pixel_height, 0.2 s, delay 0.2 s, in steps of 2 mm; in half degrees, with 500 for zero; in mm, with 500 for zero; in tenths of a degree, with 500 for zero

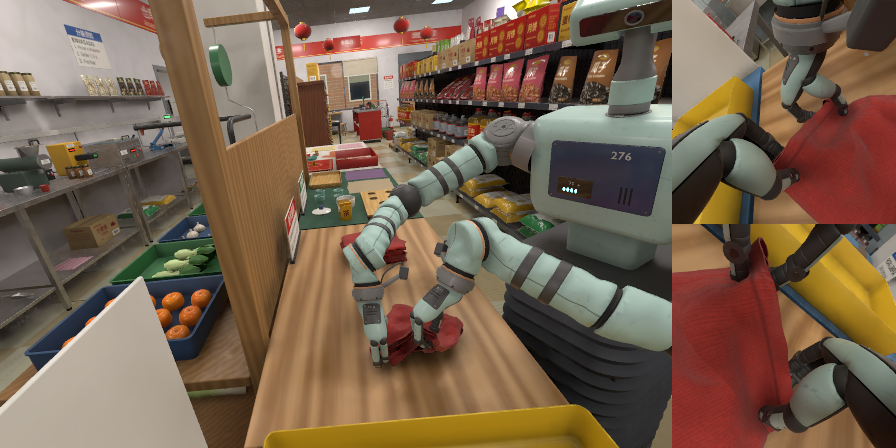R 46 499 510, 11 98 16, -12 17 -98, 26, tips 13 19 105, 17 57 105, 4 58 104. L 131 438 475, 7 99 9, 88 -10 46, 1, tips 11 -34 102, 14 -48 105, 3 -47 104. Base. Camera 1333, -4 37 93, 99 10 0

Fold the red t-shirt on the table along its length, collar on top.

R382350416508500494486t500508500i500493500m500493501 L428336448500500500499t505480491i502517493m501505498 B500500500
